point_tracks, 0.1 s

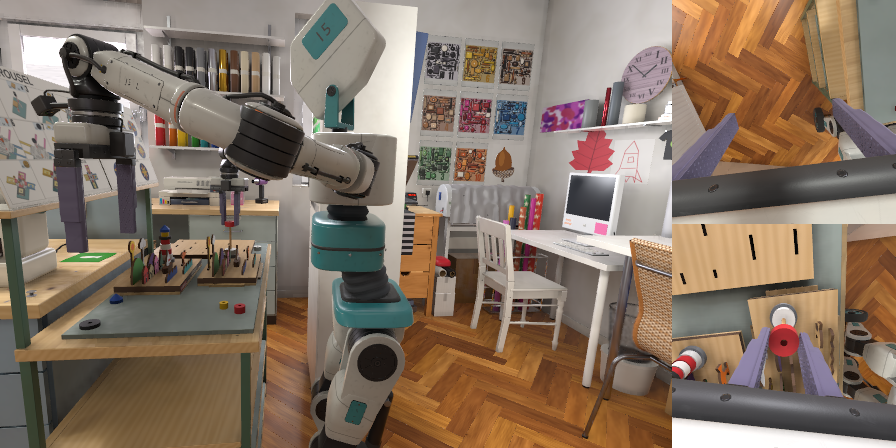R -399 -8 1389, -3 99 17, 99 5 -11, 38. L -365 16 583, -4 98 17, -4 -17 98, 128. Base. Camera 416, 4 -98 -17
0: (228.7, 189.1, 1.369)
1: (221.9, 220.6, 1.392)
2: (236.7, 221.3, 1.386)
10: (99.3, 156.2, 0.563)
11: (128.5, 224.9, 0.656)
12: (74.2, 243.7, 0.510)
base: (0.000, 0.000, 0.000)

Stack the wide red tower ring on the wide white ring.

0: (228.8, 190.7, 1.370)
1: (223.2, 222.2, 1.393)
2: (235.4, 222.8, 1.387)
